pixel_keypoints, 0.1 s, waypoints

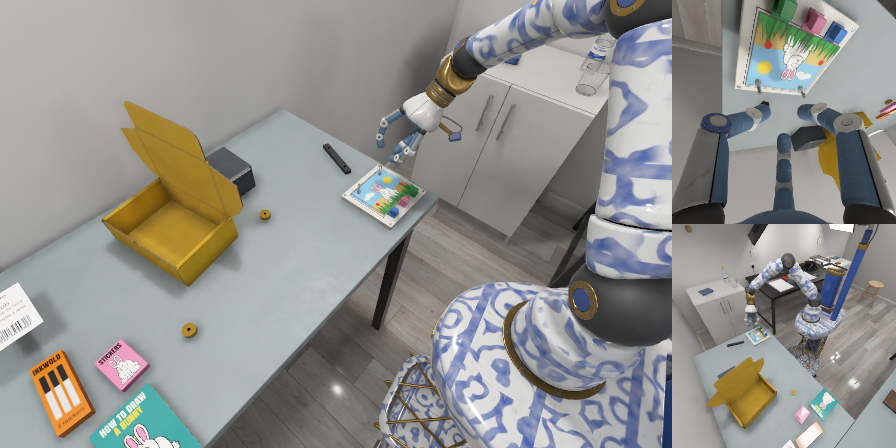R 132 -177 820, -53 59 61, -64 19 -74, 37, tips 0 -26 147, 23 13 147, -23 13 147. Base. Camera 651, 2 -62 -78

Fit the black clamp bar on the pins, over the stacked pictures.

R570322488542367503536382516t500500500i499499499m499500500 B500500500
